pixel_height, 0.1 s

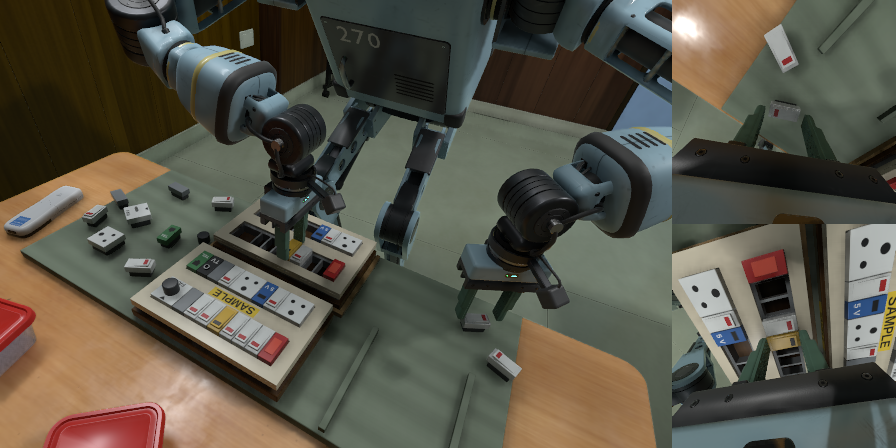R -38 443 490, 0 100 0, -47 0 -88, 42. L 273 456 377, 0 100 0, -100 0 -1, 52. Base. Camera 519, 6 62 78, 100 -9 0

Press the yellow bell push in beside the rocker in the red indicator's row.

R290250058500500499489 L479310062500500500500 B500500500
